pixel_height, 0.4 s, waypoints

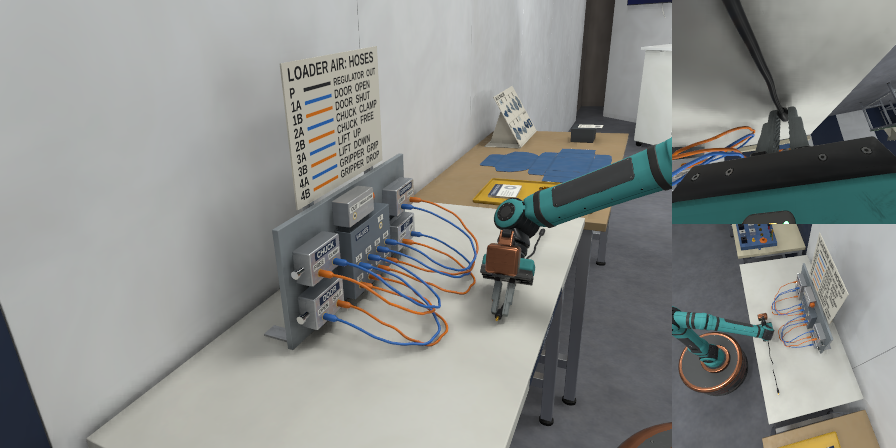R 318 626 1009, -34 70 -62, 88 0 -48, 13. Camera 650, -3 36 93, 100 8 0

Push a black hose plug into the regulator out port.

R469270117501558500487
